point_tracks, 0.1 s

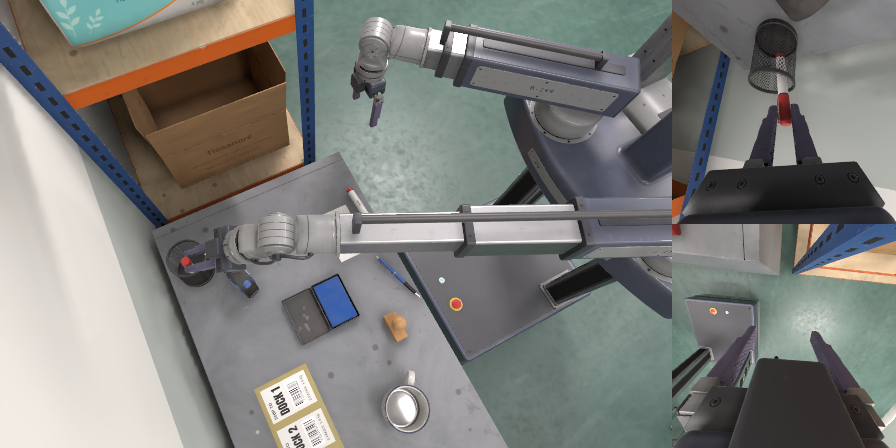R 72 -290 1141, -3 36 93, -45 -84 31, 80. L -286 73 897, -78 23 58, 12 97 -21, 19. Camera 1876, 4 -36 -93
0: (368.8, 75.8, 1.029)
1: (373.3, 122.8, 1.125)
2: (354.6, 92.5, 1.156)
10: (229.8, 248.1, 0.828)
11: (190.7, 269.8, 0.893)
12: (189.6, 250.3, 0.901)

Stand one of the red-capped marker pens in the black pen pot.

0: (368.9, 75.8, 1.029)
1: (373.4, 122.8, 1.126)
2: (354.7, 92.5, 1.156)
10: (222.0, 249.4, 0.834)
11: (188.2, 267.1, 0.909)
12: (187.6, 257.2, 0.913)
